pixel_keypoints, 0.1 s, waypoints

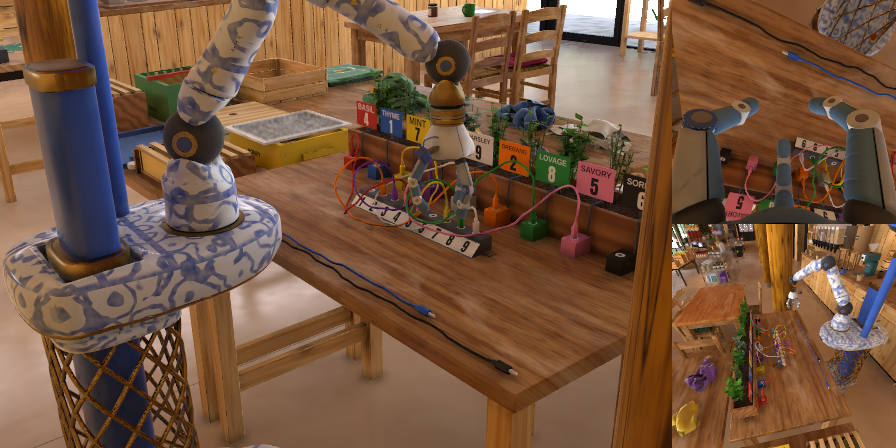R 199 -35 1340, 5 93 36, -44 -30 85, 64, tips 0 -40 146, 35 20 146, -35 20 147. Base. Camera 1505, -4 -92 -38

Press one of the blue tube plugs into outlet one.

R610372500624479498596459502t500500500i500500500m500500500 B499501500
